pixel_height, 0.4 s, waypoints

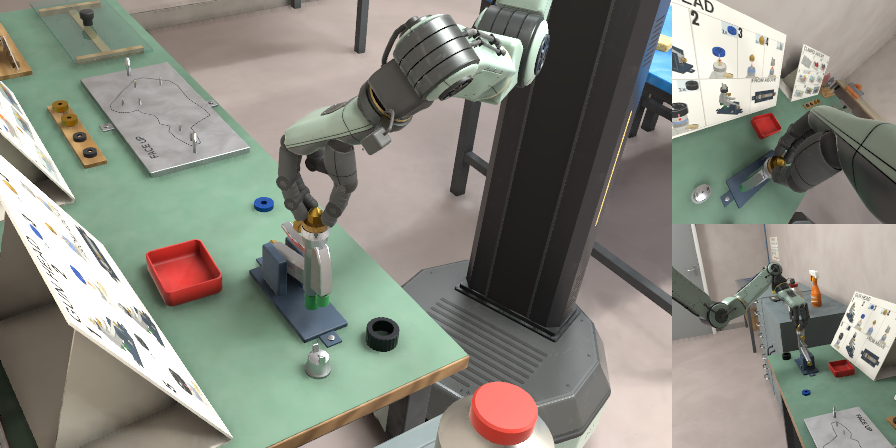R 5 560 785, 0 100 0, -85 0 53, 14, tips 19 39 149, 31 73 150, 8 73 150, -13 49 79. Base. Camera 747, 3 60 80, 100 -5 0

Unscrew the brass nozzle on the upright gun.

R316208186500468500486t501512496i499494498m499494498r500500497 B500500500
